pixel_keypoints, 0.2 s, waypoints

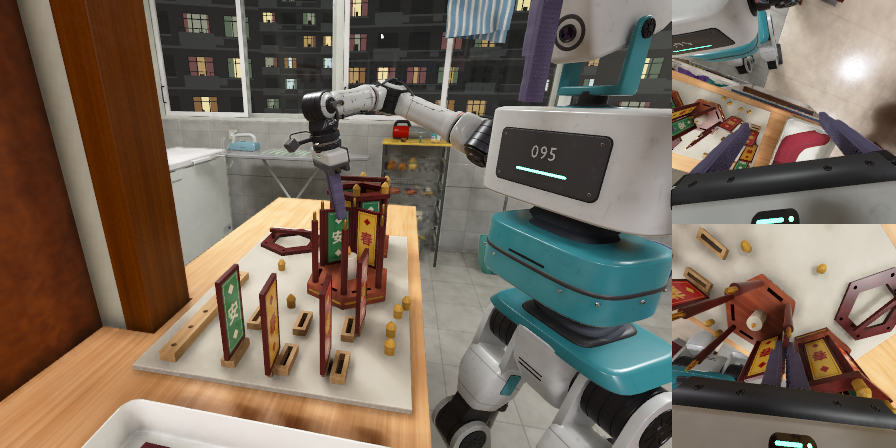R 10 -27 853, 18 90 40, -35 -32 88, 7. L 230 -119 300, -1 94 34, 30 33 -90, 128. Base. Camera 442, 1 -94 -34

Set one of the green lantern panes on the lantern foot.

R494414500506487491500479509 L800096500 B500500500
